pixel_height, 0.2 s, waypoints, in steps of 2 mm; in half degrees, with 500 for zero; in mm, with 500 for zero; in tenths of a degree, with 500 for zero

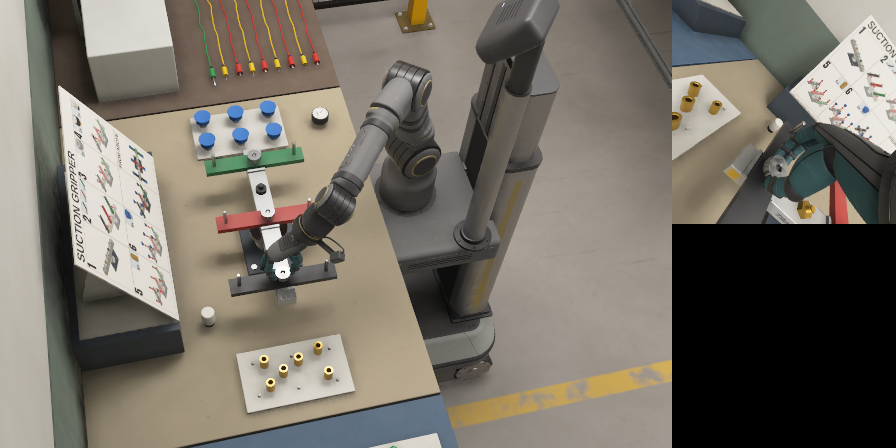R -37 1549 948, 2 100 0, -98 2 -20, 23, tips 13 22 104, 20 58 106, 6 57 105. Base. Camera 2491, 4 82 57, 100 -5 0

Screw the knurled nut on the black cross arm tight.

R282272471501566502485t502512497i499494499m500494498 B500500500
